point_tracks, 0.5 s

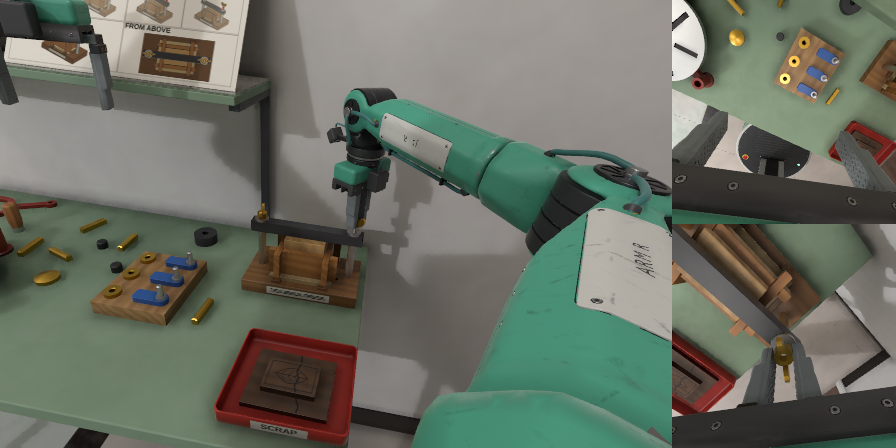R 40 -9 684, -9 86 50, 67 -32 67, 18. L -387 -176 486, -10 86 50, 98 0 20, 110. Camera 503, 10 -86 -50
0: (363.2, 160.1, 0.624)
1: (349.1, 221.4, 0.671)
2: (361.3, 215.5, 0.697)
10: (28.2, -5.8, 0.427)
11: (109.0, 99.7, 0.499)
12: (2.9, 93.1, 0.474)

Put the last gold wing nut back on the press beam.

0: (363.0, 164.4, 0.627)
1: (352.0, 223.8, 0.680)
2: (358.4, 220.6, 0.693)
10: (27.7, -6.0, 0.426)
11: (108.6, 99.6, 0.499)
12: (2.5, 93.0, 0.473)
